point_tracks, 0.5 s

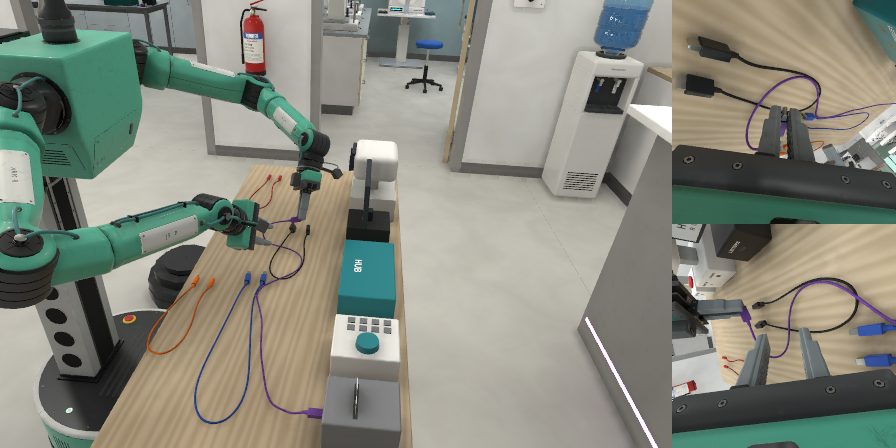R -173 26 1171, 44 24 87, -9 97 -23, 32. L -97 -23 1312, -17 98 -9, 34 -2 -94, 8. Base. Camera 1573, 4 -85 -52
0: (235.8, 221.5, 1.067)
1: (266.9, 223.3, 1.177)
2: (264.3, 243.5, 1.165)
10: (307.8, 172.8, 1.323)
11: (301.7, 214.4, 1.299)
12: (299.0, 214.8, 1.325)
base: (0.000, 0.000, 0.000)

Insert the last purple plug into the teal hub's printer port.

0: (237.4, 222.3, 1.072)
1: (268.3, 224.0, 1.181)
2: (265.7, 244.2, 1.170)
10: (306.3, 194.0, 1.245)
11: (286.2, 233.7, 1.210)
12: (287.1, 235.3, 1.229)
